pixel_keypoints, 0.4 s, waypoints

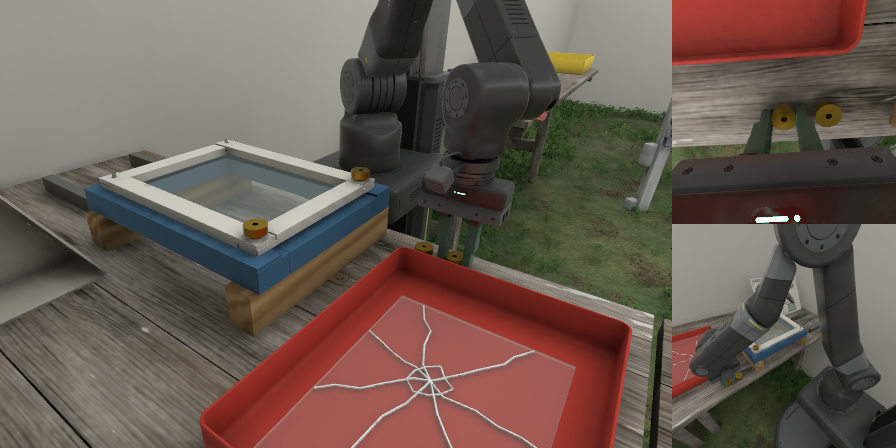R 171 46 610, -1 89 46, -82 -27 50, 25. Base. Camera 336, 1 -89 -46

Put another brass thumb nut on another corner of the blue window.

R632414487625536499612530478 B500500500
